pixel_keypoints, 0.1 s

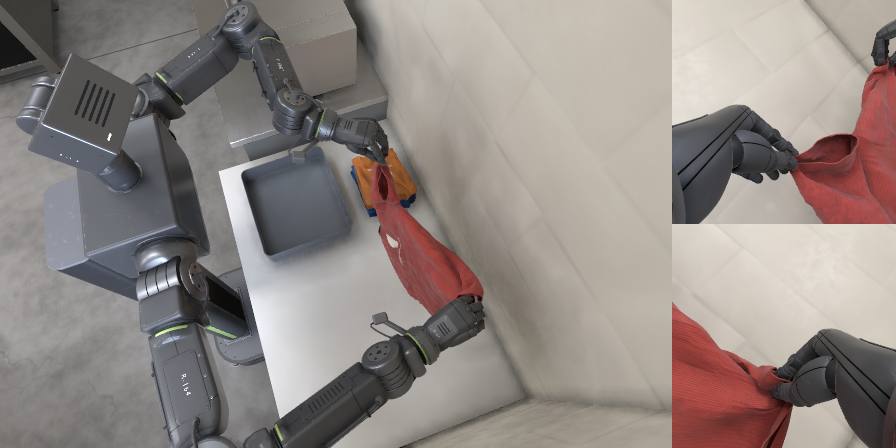R 246 146 686, 67 -12 73, 52 -63 -58, 0, tips 11 34 105, 18 41 105, 1 41 106, -10 38 102, -23 40 92. L 91 -132 762, 62 45 65, -74 6 66, 0, tips 14 -38 105, 19 -45 106, 2 -39 106, -10 -38 102, -23 -40 91. Base. Camera 1208, -5 -40 -92

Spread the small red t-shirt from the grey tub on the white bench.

R591661507621631501629623500t504526488i498485493m502491495r500501500l500500500 L505354493537410492545407491t502475488i497517492m502507496r500500500l500499500 B500500500
